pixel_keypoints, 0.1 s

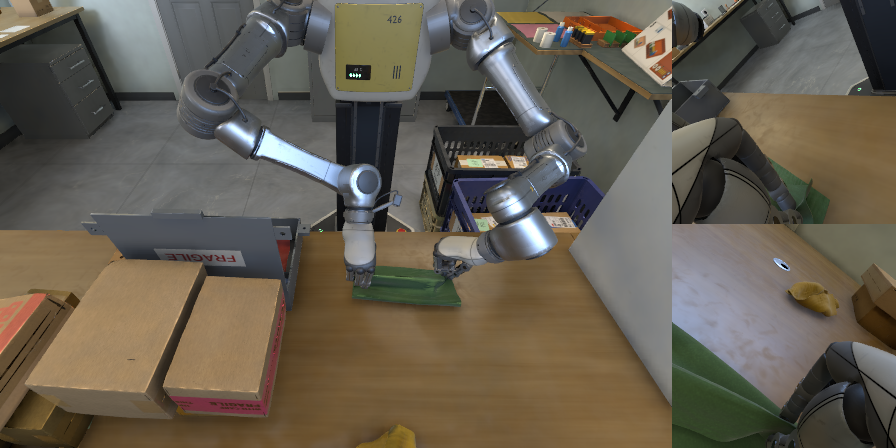R 64 133 802, 1 72 69, -5 69 -72, 0, tips 17 43 133, 18 59 134, 7 49 68, -11 46 60. L 263 117 814, 1 72 69, 84 38 -40, 0, tips 17 -43 133, 18 -58 134, 7 -49 68, -11 -46 60. Base. Camera 682, -1 -72 -69

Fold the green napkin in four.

R529532500526578501526588501t501511496i502490496m500500500r500500501 L622521501613575501605569501t501490497i502510496m500500500r500500500 B500500500
